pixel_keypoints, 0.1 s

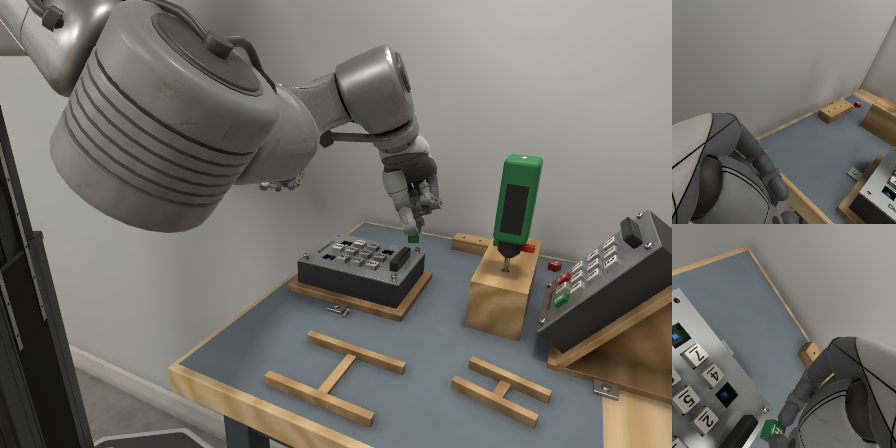R 120 13 671, 21 97 6, 39 -15 91, 2, tips 17 37 123, 19 63 124, 7 47 71, -10 45 63. L -97 -66 853, 32 88 -36, -85 10 -52, 3, tips 17 -36 122, 18 -65 124, 7 -47 81, -11 -44 71. Base. Camera 1230, 1 -93 -36

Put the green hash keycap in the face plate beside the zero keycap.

R528387512541505504546503497t500505498i501496498m500501498r499501498 L432370500442447498455446502t500501500i500500500m500500500r500500501 B500500500
